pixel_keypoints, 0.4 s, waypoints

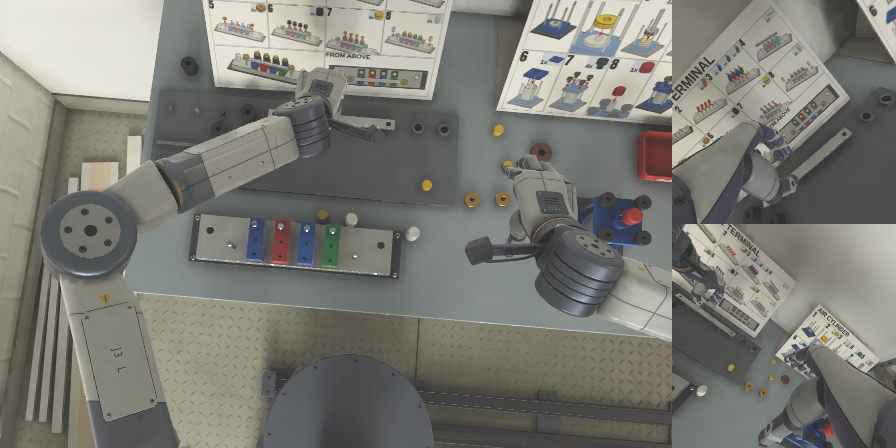R 250 -20 831, -1 16 99, 8 -98 16, 96, tips 15 -12 123, 21 106 124, 4 106 125, -13 107 122, -28 104 102. L -9 -200 1018, -1 16 99, -22 96 -16, 29, tips 15 -25 124, 24 -69 126, 6 -68 125, -10 -40 66, -22 -40 59. Camera 1078, 1 -16 -99

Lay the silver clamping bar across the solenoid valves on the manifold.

R703451500671537500674419500t500500500i500500500m500500500r500500500l500500500 L494306577493358569495325568t500499500i500501499m500500500r500500500l500500500
